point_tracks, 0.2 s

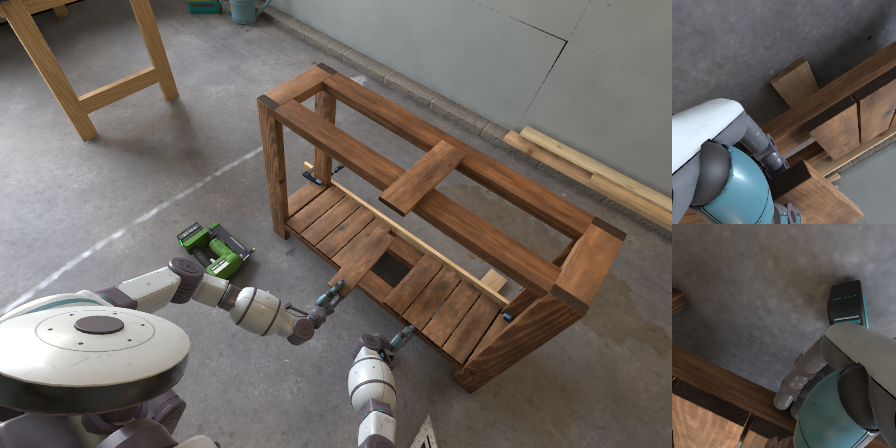R 288 421 1493, 80 -45 39, -5 61 79, 30, tips 22 32 153, 30 83 155, 6 83 154. L 21 240 1493, 63 -76 13, -20 -33 -92, 13, tips 21 -40 153, 29 -74 154, 6 -74 154. Base. Camera 1585, 6 -59 -80
0: (385.4, 348.1, 1.446)
1: (409.7, 328.0, 1.473)
2: (407.1, 332.9, 1.513)
3: (0.022, 0.032, 0.153)
4: (0.030, 0.083, 0.155)
5: (0.006, 0.083, 0.154)
10: (320.9, 308.5, 1.477)
11: (339.6, 283.5, 1.478)
12: (341.3, 285.1, 1.508)
13: (0.021, -0.040, 0.153)
14: (0.029, -0.074, 0.154)
15: (0.006, -0.074, 0.154)
base: (0.000, 0.000, 0.000)

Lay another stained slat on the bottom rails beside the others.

0: (385.6, 347.9, 1.447)
1: (410.0, 327.7, 1.473)
2: (407.3, 332.7, 1.514)
5: (0.005, 0.086, 0.156)
10: (326.2, 306.1, 1.515)
11: (344.9, 282.1, 1.524)
12: (345.8, 283.2, 1.543)
13: (0.024, -0.071, 0.141)
14: (0.029, -0.057, 0.148)
15: (0.006, -0.065, 0.150)
